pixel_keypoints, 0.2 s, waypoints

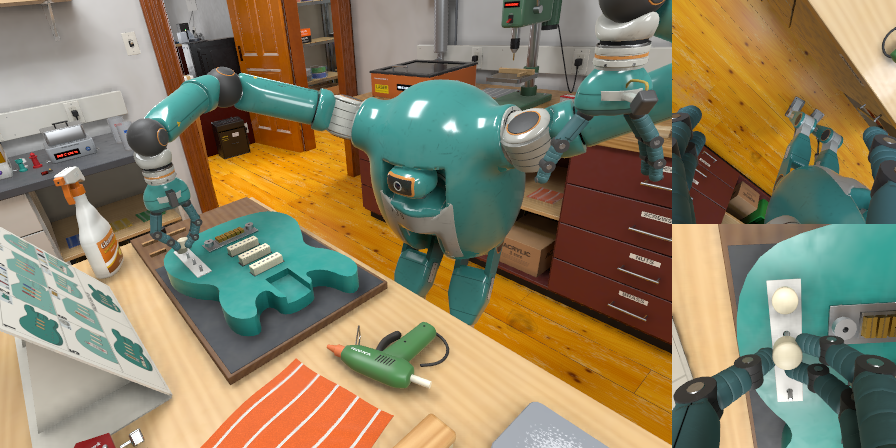R -336 39 896, 10 87 48, 77 -37 51, 9, tips 0 -14 145, 12 17 146, -12 8 145. L 386 -78 608, 11 87 47, -99 3 16, 126, tips 0 75 145, 12 -74 147, -12 -74 147. Base. Camera 1397, -11 -87 -48

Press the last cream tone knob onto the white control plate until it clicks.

R330452501342528503351523498t500509496i500487496m500497499 L775296500 B500500500
